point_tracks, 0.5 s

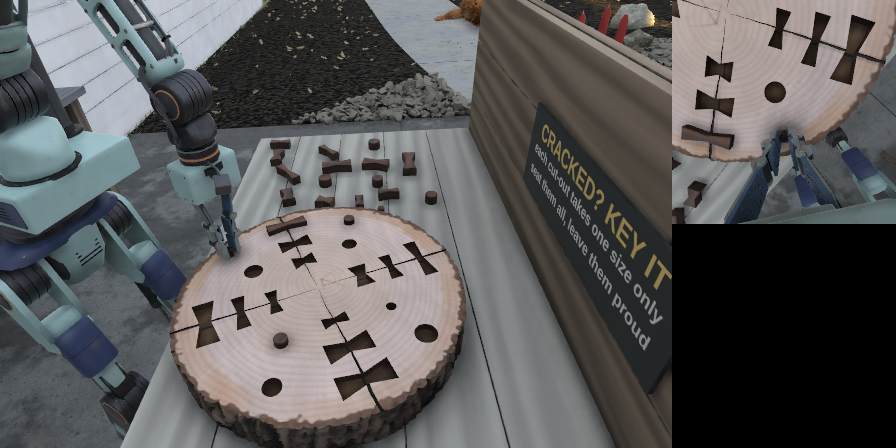R -203 38 791, 9 80 59, -63 50 -59, 14. Base. Camera 574, -8 -80 -59
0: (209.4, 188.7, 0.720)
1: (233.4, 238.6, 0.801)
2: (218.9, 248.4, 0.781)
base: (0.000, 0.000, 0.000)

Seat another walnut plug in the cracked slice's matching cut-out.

0: (211.1, 193.4, 0.726)
1: (231.7, 244.5, 0.802)
2: (223.3, 250.3, 0.790)
